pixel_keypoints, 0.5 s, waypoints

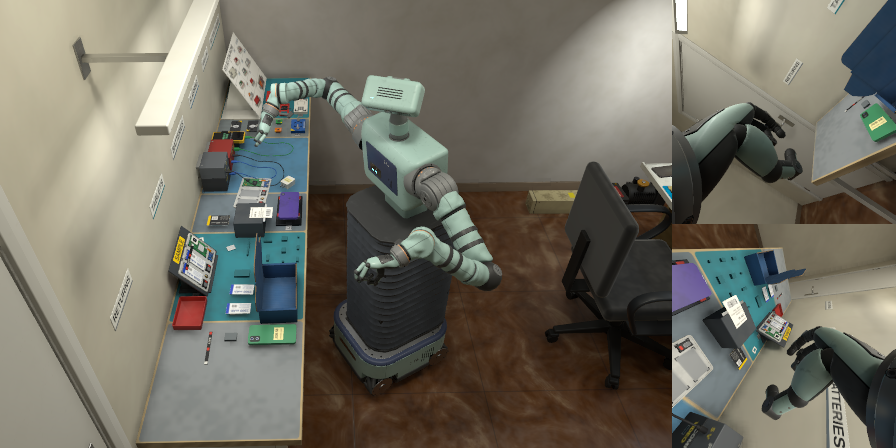R -301 -309 2125, -55 65 53, -4 61 -79, 33, tips 13 8 93, 13 71 93, 6 37 62. L 77 170 1588, -45 84 31, 80 23 56, 12, tips 15 -22 90, 14 -56 92, 6 -37 62. Base. Camera 1450, 0 -75 -66

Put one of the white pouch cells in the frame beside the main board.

R436342501421371503419383499t500500500i500500500m500500500 L546535500529589499523587502t500500500i500501500m500500499 B517500563
